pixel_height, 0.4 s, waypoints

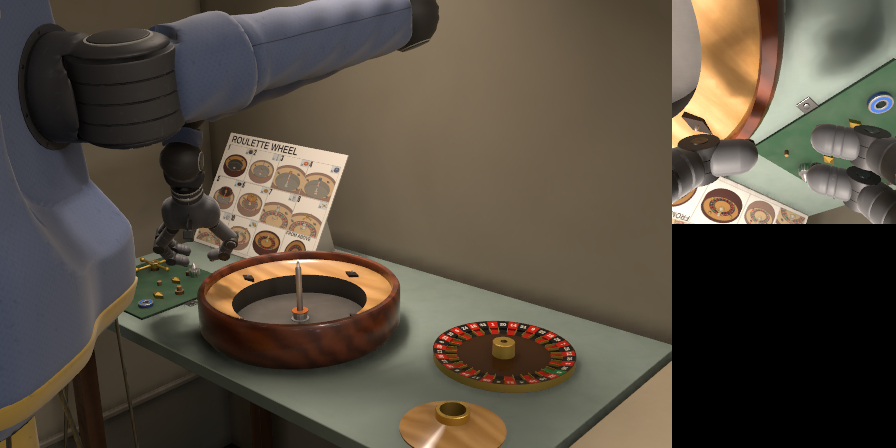R -294 595 1617, -2 89 45, -100 -2 -1, 34, tips 0 -29 158, 15 27 160, -15 27 160. Base. Camera 716, -1 31 95, 100 3 0

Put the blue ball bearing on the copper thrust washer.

R142285048447500498500t500500500i500500500m500499500 B500500500
